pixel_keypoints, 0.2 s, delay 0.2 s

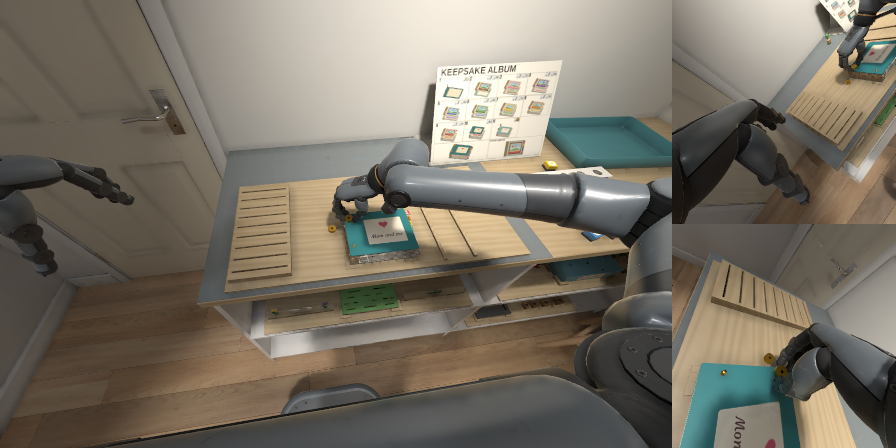R 36 -19 646, 1 61 79, -92 -31 25, 13, tips 17 33 123, 25 65 124, 6 61 124, -14 43 56. L -336 4 335, -1 62 79, -21 77 -60, 96, tips 17 13 122, 29 -106 123, 6 -107 125, -18 -107 121. Base. Head -8 52. Camera 573, 0 -62 -79

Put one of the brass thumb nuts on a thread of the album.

R515437504515492502511485505t500509497i500495499m500495498r500500500 L155390502t500500500i500500500m500500500r500500500 B500500500
